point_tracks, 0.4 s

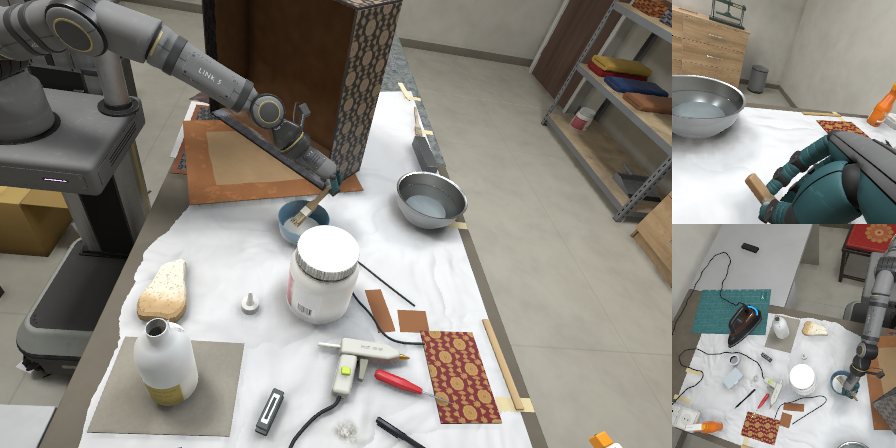R -10 -87 857, 18 44 88, 76 50 -41, 6, tips 13 29 104, 19 47 105, 0 47 105. Camera 651, 16 -70 -70
0: (318.5, 151.2, 0.752)
1: (326.1, 181.3, 0.863)
2: (334.9, 186.6, 0.852)
3: (0.013, 0.029, 0.104)
4: (0.019, 0.047, 0.105)
5: (0.000, 0.047, 0.105)

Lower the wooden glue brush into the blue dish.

0: (313.4, 168.9, 0.775)
1: (324.1, 196.9, 0.884)
2: (330.6, 200.9, 0.875)
3: (0.017, 0.062, 0.086)
4: (0.015, 0.025, 0.093)
5: (0.004, 0.034, 0.098)
